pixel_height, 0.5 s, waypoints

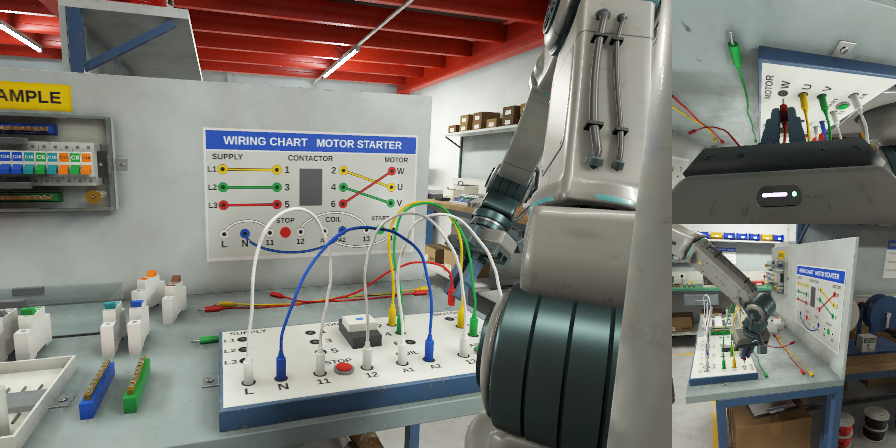R 213 217 691, -49 82 -29, 51 0 -86, 11. Base. Camera 292, 0 14 99, 100 -2 0

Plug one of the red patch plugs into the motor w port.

R455295067499500502490 B500500500
